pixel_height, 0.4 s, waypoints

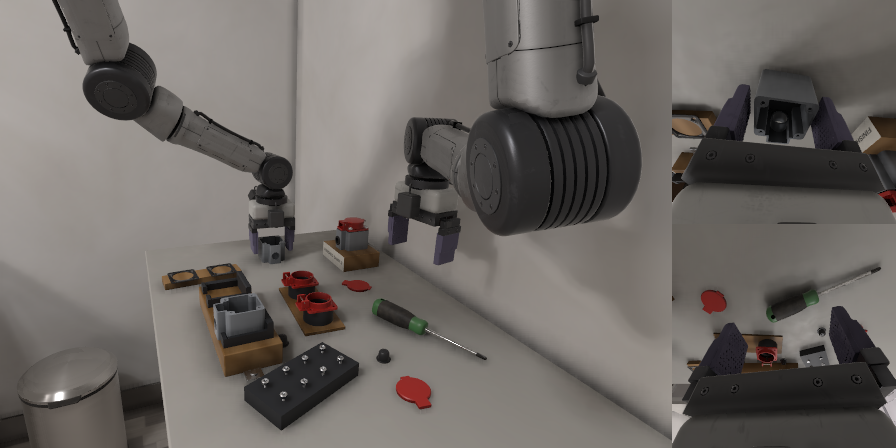R 151 239 659, 0 100 0, 59 0 -81, 94. L -133 340 904, 0 100 0, 93 0 38, 69. Base. Camera 372, 1 30 95, 100 -4 0

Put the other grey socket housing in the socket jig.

R419245134 L271245028500500500500 B500500500
